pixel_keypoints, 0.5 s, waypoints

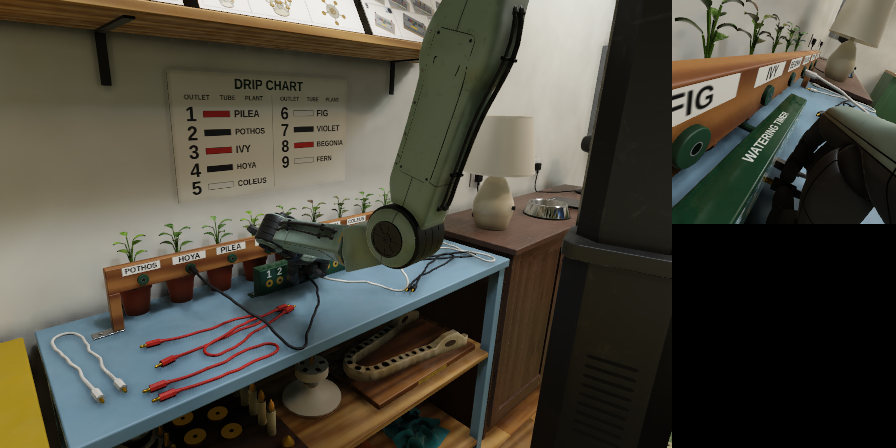R -82 148 1134, -10 80 60, 71 -37 60, 0, tips 23 42 128, 24 68 131, 8 54 75, -14 51 68. Base. Camera 1263, 1 -96 -28

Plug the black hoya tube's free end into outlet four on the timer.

R468528508462581507468576507t503518491i504482488m500500501r500500500 B500500500
